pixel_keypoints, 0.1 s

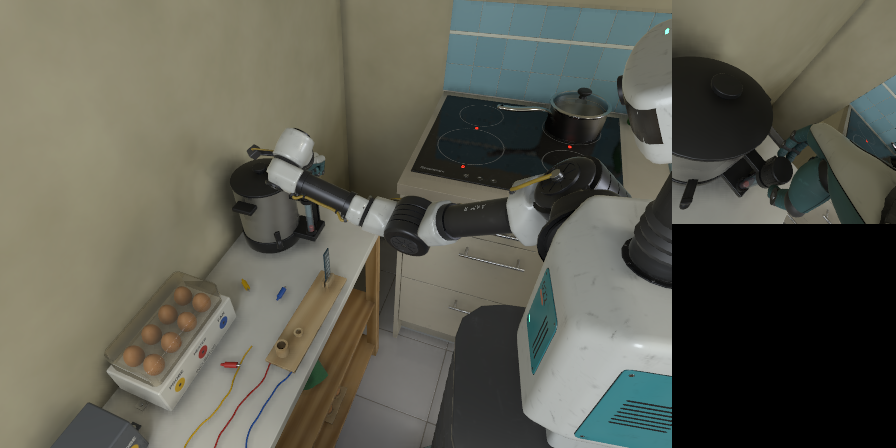R -81 -98 1166, 7 73 68, 12 -69 72, 39, tips 15 21 124, 23 74 125, 6 76 125, -9 39 59, -21 40 53. Base. Camera 945, -6 -72 -69

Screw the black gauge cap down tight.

R463387500473454498465434502t500498500i501501500m500499500r500501504l500500504 B500500500
